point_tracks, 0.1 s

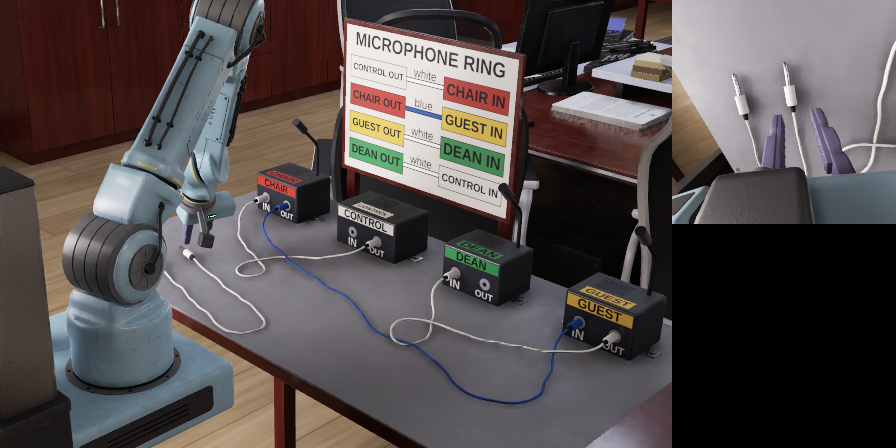R -279 24 1899, -24 70 67, 84 -20 51, 27. Base. Camera 814, 1 -92 -39
0: (197.4, 189.9, 1.818)
1: (176.7, 238.2, 1.887)
2: (199.5, 233.1, 1.911)
base: (0.000, 0.000, 0.000)

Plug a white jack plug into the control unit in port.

0: (196.6, 192.4, 1.823)
1: (176.0, 240.5, 1.892)
2: (198.8, 235.3, 1.916)
